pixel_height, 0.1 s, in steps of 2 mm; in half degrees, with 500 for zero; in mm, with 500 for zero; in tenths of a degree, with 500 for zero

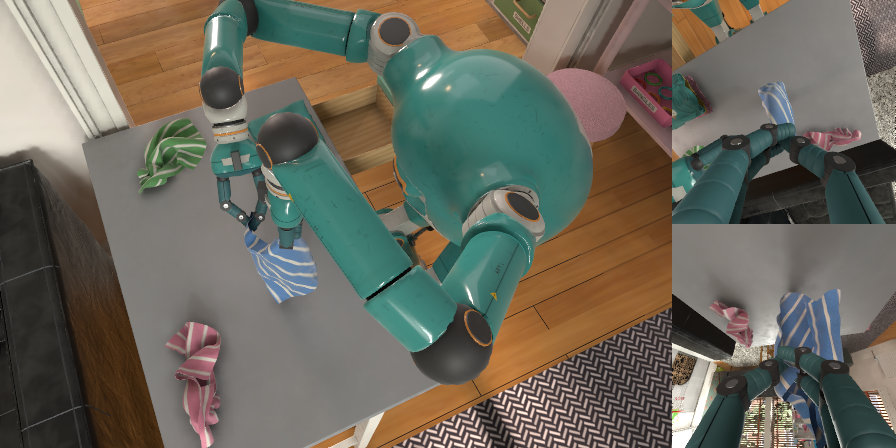R -142 828 479, 16 72 -67, 97 0 24, 0, tips 0 -2 145, 12 1 145, -12 4 147. L -61 728 403, -5 100 5, -6 5 -100, 0, tips 0 3 143, 12 4 143, -12 -6 148. Base. Camera 1740, 2 87 50, 100 -2 0

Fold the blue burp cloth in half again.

R250212459511498503500t500525484i500484491m500479488 L291231504502518498500t500479487i500510494m500523488
